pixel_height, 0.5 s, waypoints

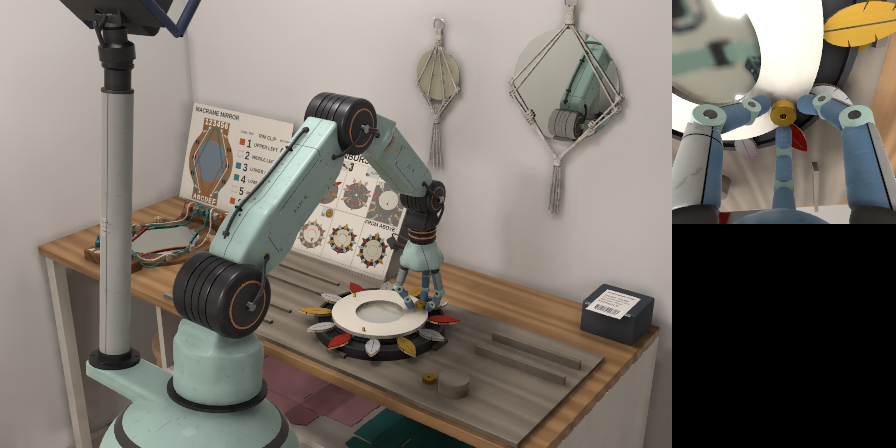R 174 881 1682, 1 100 0, 98 -1 22, 31, tips 0 -23 147, 20 12 147, -20 11 146. Base. Camera 950, -1 38 92, 100 2 0

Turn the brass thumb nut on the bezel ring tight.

R420300069500373501501t500500500i500500500m500500501
